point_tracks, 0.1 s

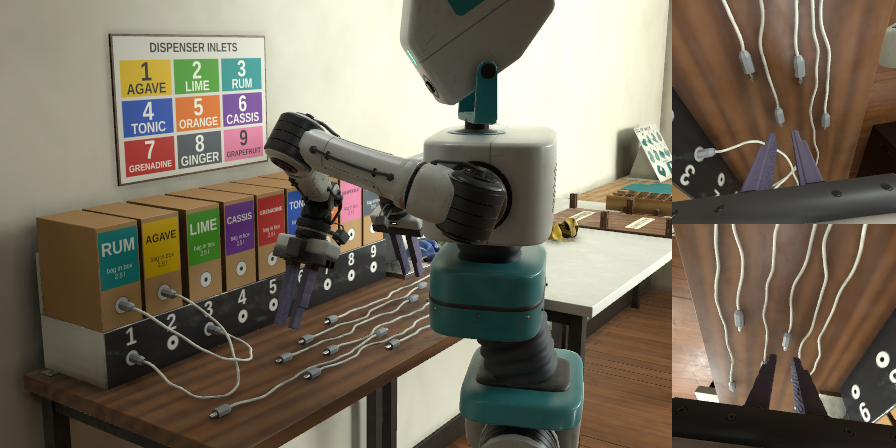R 183 109 1988, 25 82 52, -82 -11 57, 25. L -94 189 1615, -25 96 -14, 79 12 -60, 25. Base. Camera 1451, -1 -98 -21
0: (400.6, 227.4, 1.926)
1: (419.4, 269.6, 1.975)
2: (403.2, 267.0, 2.000)
10: (302.8, 260.7, 1.631)
11: (295.6, 322.3, 1.601)
12: (278.3, 318.0, 1.628)
base: (0.000, 0.000, 0.000)

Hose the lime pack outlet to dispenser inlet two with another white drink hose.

0: (400.5, 231.5, 1.928)
1: (418.9, 273.6, 1.977)
2: (402.8, 271.0, 2.002)
10: (302.8, 265.6, 1.632)
11: (295.7, 327.3, 1.603)
12: (278.4, 322.8, 1.630)
base: (0.000, 0.000, -0.001)
